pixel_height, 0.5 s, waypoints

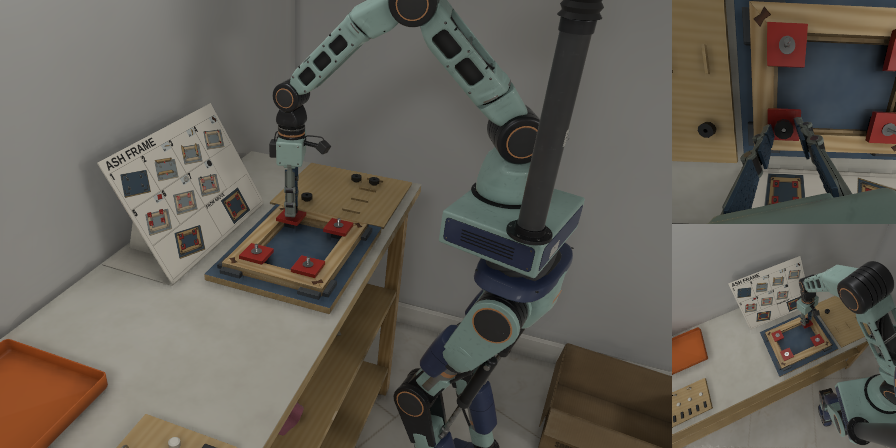R -86 701 1298, 0 100 0, -7 0 -100, 38. Base. Camera 772, 2 50 86, 100 -4 0

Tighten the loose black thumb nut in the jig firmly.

R291203072500365500500 B500500500
